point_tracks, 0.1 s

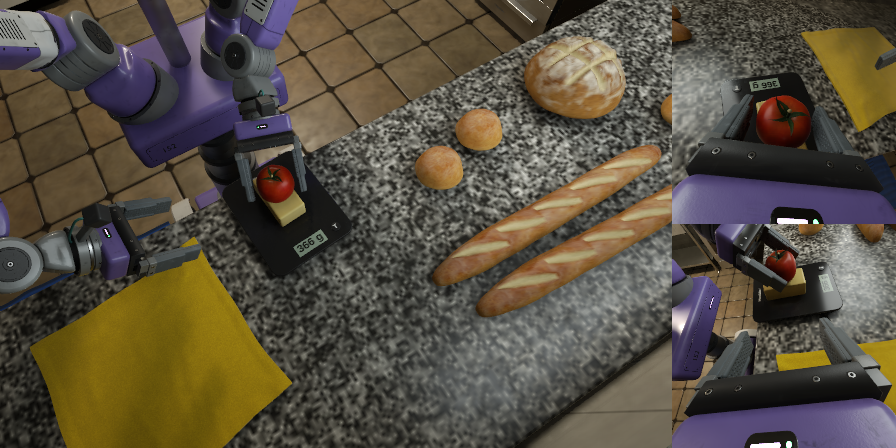R -256 7 683, 69 -20 70, 58 73 -36, 94. L -104 -60 743, 19 97 16, -98 20 -5, 82. Camera 724, -4 -42 -91
0: (94.9, 245.5, 0.599)
1: (160.2, 202.5, 0.703)
2: (191.9, 254.2, 0.662)
10: (261.0, 119.5, 0.725)
11: (247.0, 194.2, 0.741)
12: (304.2, 183.0, 0.746)

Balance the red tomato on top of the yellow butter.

0: (95.1, 245.6, 0.599)
1: (160.4, 202.6, 0.703)
2: (192.2, 254.3, 0.662)
10: (261.1, 119.7, 0.725)
11: (243.6, 195.0, 0.741)
12: (307.8, 182.4, 0.746)
